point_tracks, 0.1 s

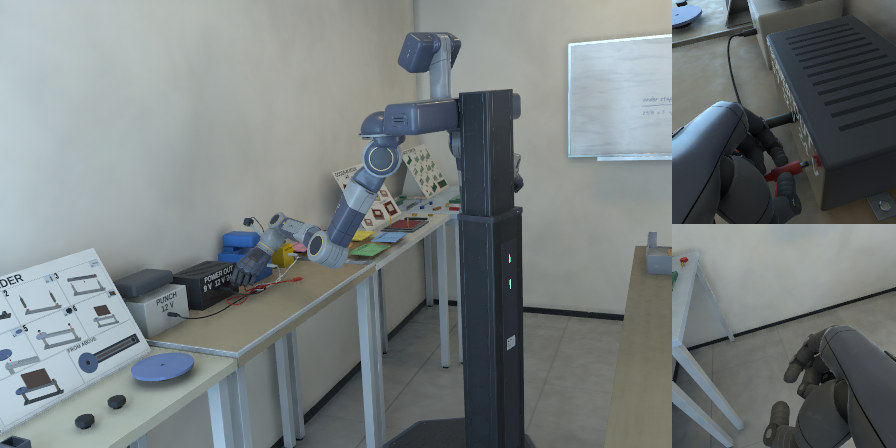R 660 -139 2578, -31 60 74, 85 -16 49, 10, tips 17 29 106, 18 65 108, 6 43 74, -10 40 66, -21 39 59. L -310 196 2035, -39 85 37, 41 -20 89, 1, tips 17 -34 107, 19 -55 108, 7 -45 63, -10 -43 57, -22 -42 52. Base. Camera 610, -7 -98 -20
0: (516.1, 168.2, 2.489)
1: (497.8, 188.6, 2.571)
2: (503.2, 187.6, 2.585)
3: (0.017, 0.029, 0.106)
4: (0.018, 0.065, 0.108)
5: (0.006, 0.043, 0.074)
6: (-0.010, 0.040, 0.066)
7: (-0.021, 0.039, 0.059)
10: (249.4, 253.7, 1.991)
11: (238.4, 284.3, 2.045)
12: (234.8, 286.2, 2.026)
13: (0.017, -0.034, 0.107)
14: (0.019, -0.055, 0.108)
15: (0.007, -0.045, 0.063)
16: (-0.010, -0.043, 0.057)
17: (-0.022, -0.042, 0.052)
base: (0.000, 0.000, 0.000)

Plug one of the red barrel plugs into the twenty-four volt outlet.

0: (516.0, 168.2, 2.489)
1: (497.7, 188.6, 2.571)
2: (503.1, 187.6, 2.585)
5: (0.006, 0.044, 0.074)
7: (-0.021, 0.039, 0.060)
10: (248.8, 253.4, 1.991)
11: (237.7, 284.1, 2.045)
12: (234.2, 285.9, 2.027)
13: (0.018, -0.039, 0.105)
14: (0.020, -0.050, 0.105)
15: (0.007, -0.045, 0.064)
17: (-0.021, -0.042, 0.051)
